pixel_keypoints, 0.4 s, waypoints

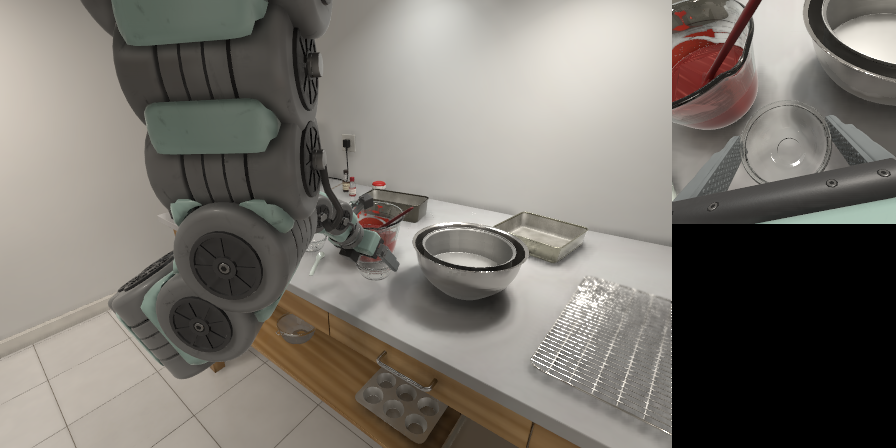R 98 89 859, 46 44 77, 79 20 -58, 100. Base. Camera 1391, -5 -92 -40

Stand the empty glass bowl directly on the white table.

R519544517520560512558579520 B500500500
